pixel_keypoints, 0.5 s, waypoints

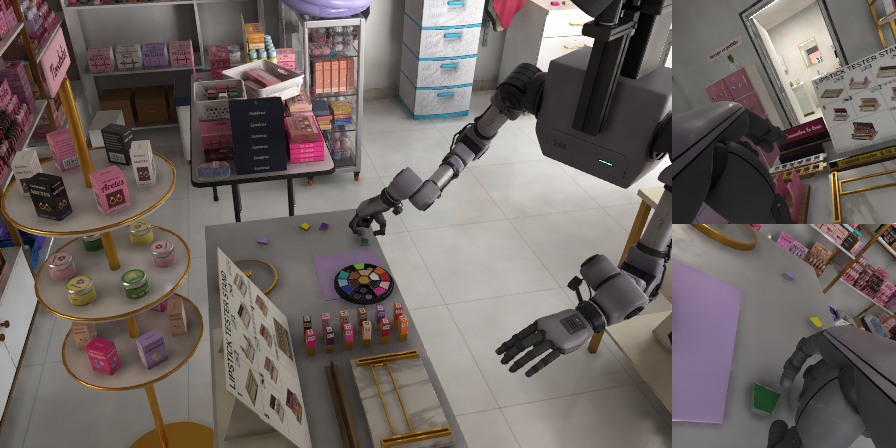R 99 33 1806, 0 81 58, -97 -13 19, 19, tips 15 23 109, 23 70 110, 5 43 74, -11 40 66, -27 37 59. L 366 258 1155, -55 70 46, 73 13 67, 96, tips 15 12 123, 26 -105 124, 5 -106 125, -16 -106 122, -40 -102 103. Base. Camera 1102, 0 -81 -58

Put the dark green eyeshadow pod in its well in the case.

R529477503534526503522523503t500500500i500500500m500500499r500500500l500500499 L725635500 B500500500
